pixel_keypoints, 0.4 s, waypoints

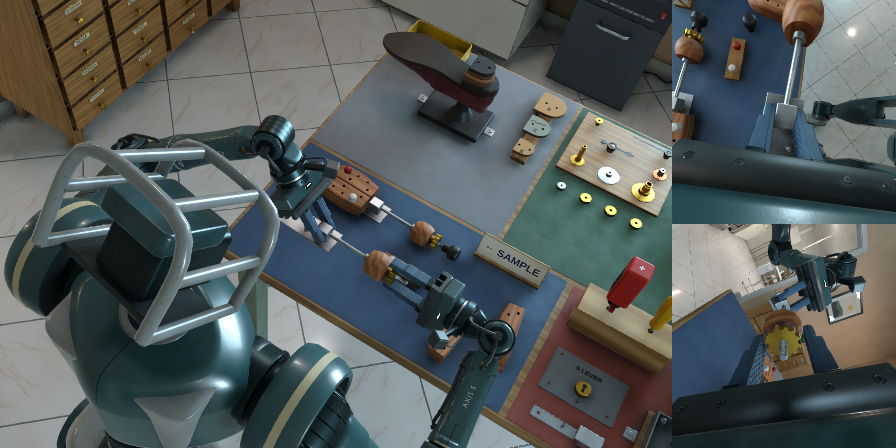R 104 91 1323, -81 -51 28, 16 -65 -74, 46. L -23 11 1366, 40 76 51, -58 65 -50, 22. Base. Camera 1308, 8 -56 -82

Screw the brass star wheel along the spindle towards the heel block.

R614629500554585496560563504 L459430500483513503490502495 B500500500
